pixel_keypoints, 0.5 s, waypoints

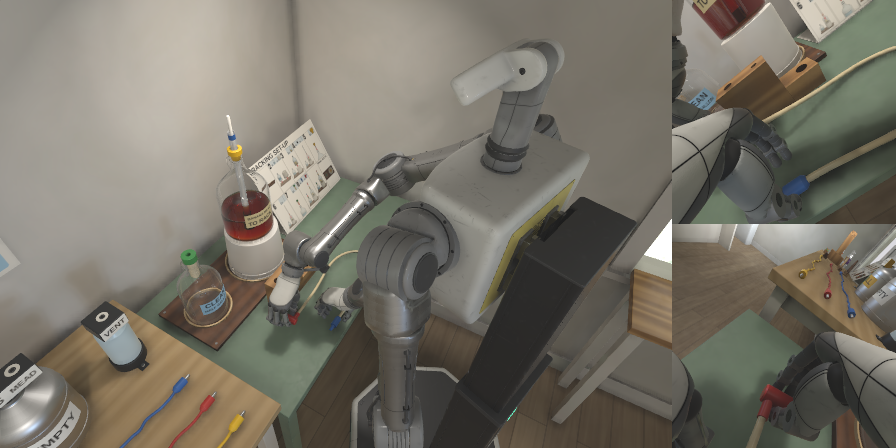R -141 282 1205, 1 73 68, -49 59 -64, 16, tips 16 33 134, 25 65 136, 7 66 135, -11 77 132. L 2 279 1251, 0 73 69, 86 35 -37, 42, tips 14 -21 134, 25 -80 135, 6 -80 135, -11 -80 131. Base. Camera 1107, 0 -73 -69

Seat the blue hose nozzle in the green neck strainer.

R449603499455635496450643504t504522493i498487495m499493497r500500500 L500606519506646519493636515t500495500i500508500m500508500r500510500 B500500500
